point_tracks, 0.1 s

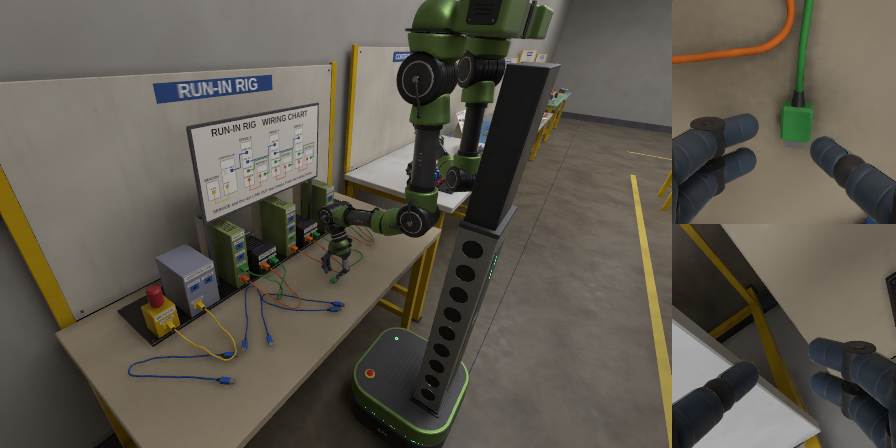R 394 -253 1677, -42 68 61, -84 -3 -54, 30, tips 0 -24 146, 12 23 146, -12 23 147. L -10 186 1274, -22 86 47, 78 44 -44, 31, tips 0 25 146, 12 -24 146, -12 -24 146. Base. Camera 843, 5 -87 -50
0: (426.1, 154.4, 1.604)
1: (415.7, 173.8, 1.690)
2: (408.8, 172.7, 1.663)
3: (0.000, -0.024, 0.146)
4: (0.012, 0.023, 0.146)
5: (-0.012, 0.023, 0.147)
10: (339.3, 245.5, 1.218)
11: (337.6, 274.4, 1.263)
12: (327.3, 267.7, 1.286)
13: (0.000, 0.025, 0.146)
14: (0.012, -0.024, 0.146)
15: (-0.012, -0.024, 0.146)
base: (0.000, 0.000, 0.000)

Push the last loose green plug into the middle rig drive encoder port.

0: (426.0, 154.3, 1.604)
1: (415.7, 173.8, 1.690)
2: (408.7, 172.7, 1.663)
3: (0.000, -0.023, 0.146)
4: (0.012, 0.022, 0.146)
5: (-0.012, 0.022, 0.147)
10: (338.2, 248.6, 1.236)
11: (339.3, 277.9, 1.275)
12: (328.4, 272.5, 1.298)
